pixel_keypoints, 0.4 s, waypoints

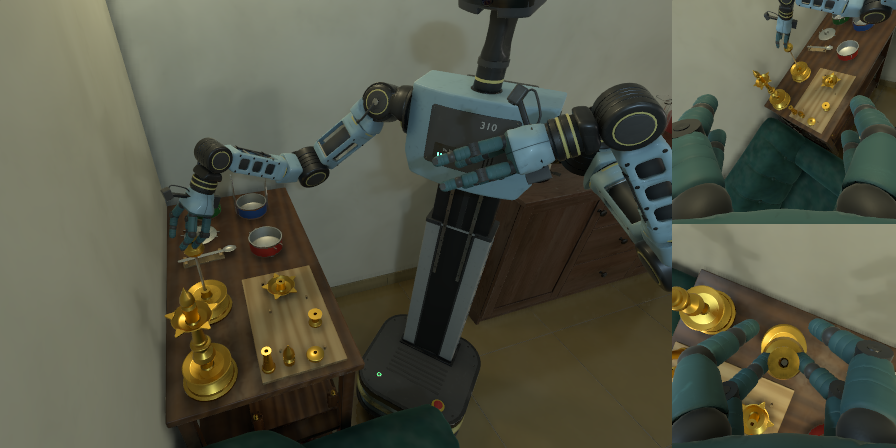R -368 37 943, -39 88 26, -67 -47 58, 42, tips 19 -29 131, 19 29 131, -19 17 133, -19 -18 133. L 189 -80 604, -82 25 52, 51 -11 85, 112, tips 19 66 131, 19 -66 131, -19 -66 131, -19 66 131. Base. Camera 867, 2 -80 -60

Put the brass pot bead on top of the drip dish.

R382497579363564556353547550t500500500i500500500m500488496r500512496 L701381500628422500608422500 B500500500
